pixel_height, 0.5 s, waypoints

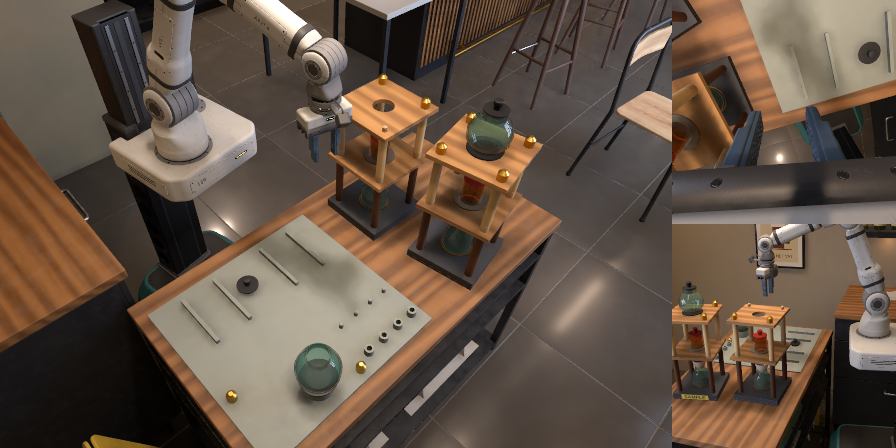R -15 705 871, 0 100 1, -86 0 -50, 40. Camera 1082, 1 73 68, 100 -2 0

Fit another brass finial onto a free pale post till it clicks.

R287227297499490499500
